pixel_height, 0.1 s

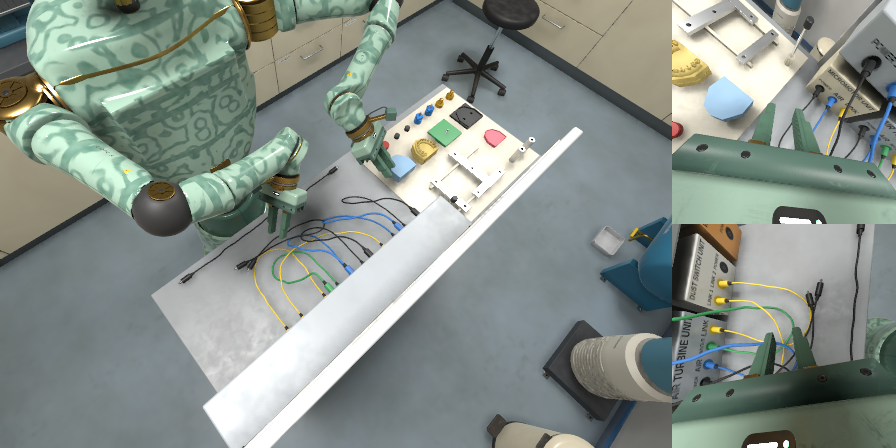R -115 746 322, -16 77 -62, -85 21 48, 25. L 170 720 497, 62 70 -35, -35 -14 -93, 25. Base. Camera 855, 4 91 42, 100 -4 0

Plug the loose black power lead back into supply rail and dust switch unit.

R266237087508518509500 L386165138502493500500 B500500500
